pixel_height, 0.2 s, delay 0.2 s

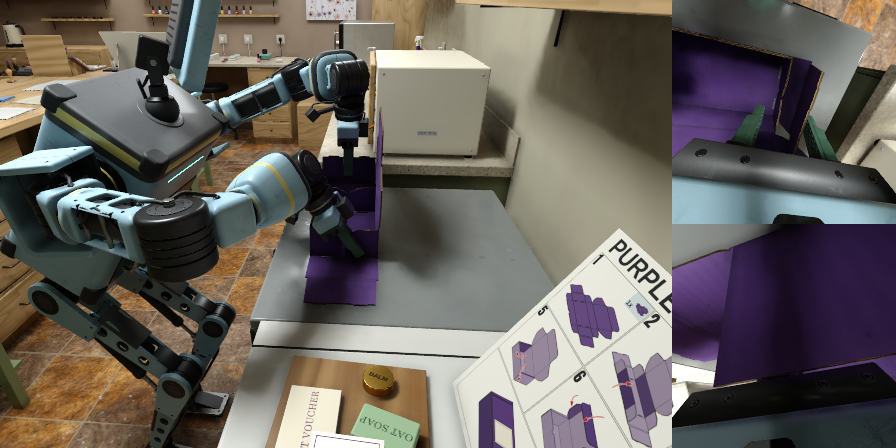R 46 469 751, 57 82 -6, 11 0 99, 2. L 31 355 964, 1 99 15, 7 -15 99, 54. Base. Camera 491, 0 48 88, 100 0 0

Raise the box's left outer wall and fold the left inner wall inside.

R357253011500500500498 L349143169484500501500 B500500500
